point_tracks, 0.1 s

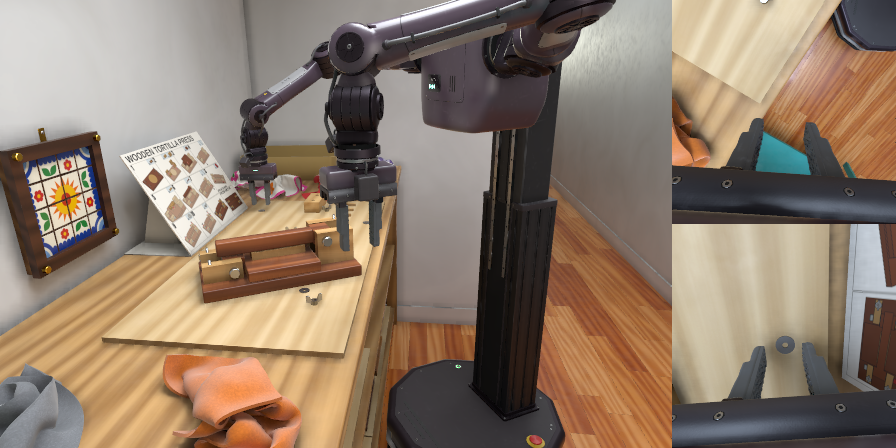R -243 -75 1532, 4 95 32, -98 -2 18, 36. L 38 26 757, 4 95 32, 95 -14 29, 40. Base. Camera 1279, -4 -95 -32
0: (256.5, 163.4, 1.493)
1: (268.2, 200.0, 1.527)
2: (251.8, 199.9, 1.537)
10: (356.7, 165.4, 0.719)
11: (375.9, 236.4, 0.766)
12: (340.9, 242.0, 0.749)
base: (0.000, 0.000, 0.000)

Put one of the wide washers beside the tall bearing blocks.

0: (256.8, 169.7, 1.499)
1: (268.4, 206.1, 1.533)
2: (252.0, 205.9, 1.543)
10: (356.1, 165.5, 0.719)
11: (375.5, 236.5, 0.766)
12: (340.5, 242.1, 0.749)
